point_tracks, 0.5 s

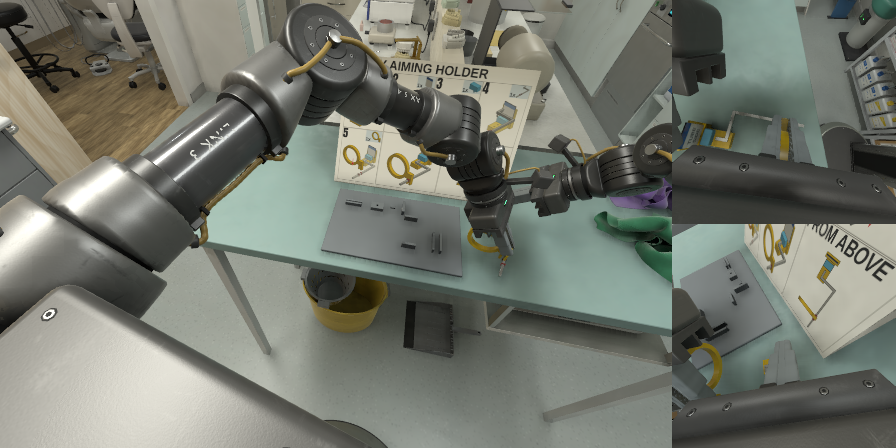R 367 -54 672, -61 17 77, 51 -66 55, 0. L 337 44 597, 51 75 42, -52 65 -55, 10. Camera 547, 0 -65 -76
0: (565.5, 184.3, 0.579)
1: (499.6, 201.6, 0.666)
2: (501.5, 196.1, 0.677)
10: (487.7, 197.2, 0.547)
11: (504.2, 250.5, 0.589)
12: (507.3, 240.1, 0.606)

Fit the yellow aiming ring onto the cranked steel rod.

0: (563.2, 186.4, 0.584)
1: (498.4, 203.9, 0.671)
2: (500.3, 198.3, 0.683)
10: (491.2, 200.4, 0.551)
11: (507.2, 251.6, 0.596)
12: (509.2, 244.6, 0.607)
